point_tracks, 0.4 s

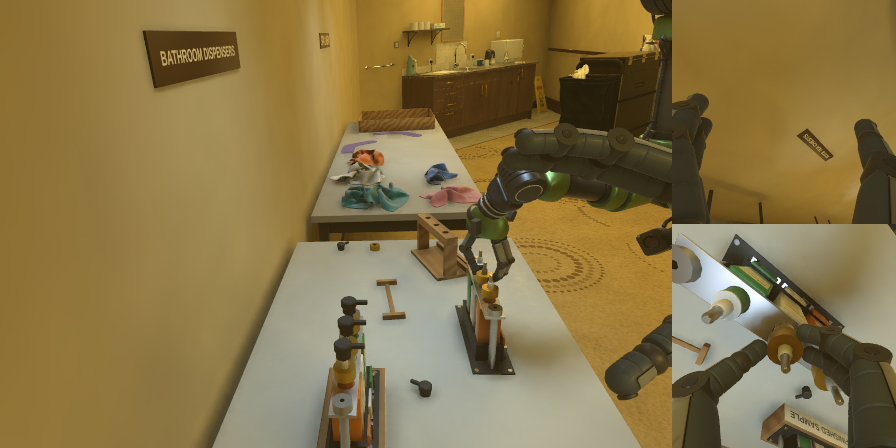R 319 104 999, 8 93 37, 61 25 -75, 27, tips 0 -23 143, 12 20 145, -12 23 146. L 148 17 286, -97 21 -12, 24 91 -35, 126, tips 0 75 145, 12 -74 147, -12 -74 147. Base. Camera 653, -7 -93 -37
0: (486.1, 219.4, 0.955)
1: (474.6, 268.0, 1.017)
2: (493.3, 275.1, 0.981)
3: (0.000, -0.023, 0.143)
4: (0.012, 0.020, 0.145)
5: (-0.012, 0.023, 0.146)
10: (745.1, 210.9, 0.300)
11: (630.6, 371.8, 0.260)
12: (530.5, 149.3, 0.311)
13: (0.000, 0.075, 0.145)
14: (0.012, -0.074, 0.147)
15: (-0.012, -0.074, 0.147)
base: (0.000, 0.000, 0.000)

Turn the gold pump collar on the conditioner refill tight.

0: (486.3, 219.0, 0.953)
1: (476.3, 271.1, 1.000)
2: (490.3, 270.8, 0.997)
3: (0.000, -0.009, 0.138)
4: (0.012, 0.006, 0.141)
5: (-0.012, 0.010, 0.142)
10: (744.9, 210.2, 0.300)
11: (630.9, 371.3, 0.260)
12: (530.2, 149.2, 0.312)
